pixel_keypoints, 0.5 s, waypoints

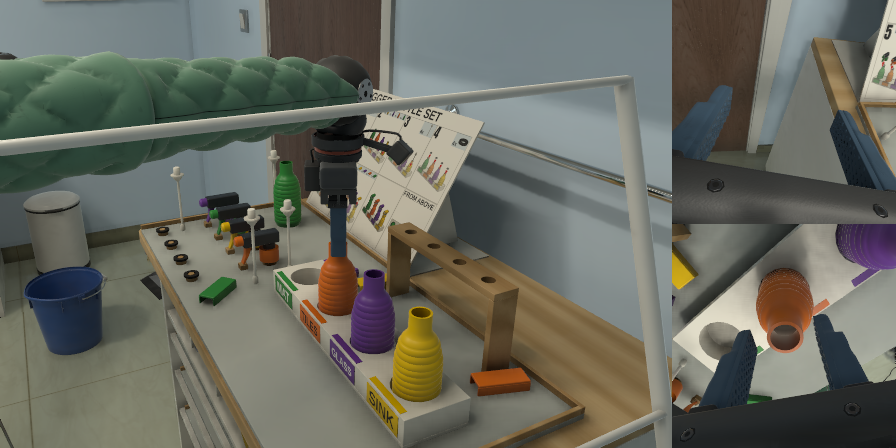R 3 22 855, 0 93 38, 1 38 -93, 46. L -279 -227 1473, 89 29 36, 24 37 -90, 78. Base. Camera 498, 0 -93 -38

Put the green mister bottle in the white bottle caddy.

R474324661 L337333500386366500384353500 B500500500
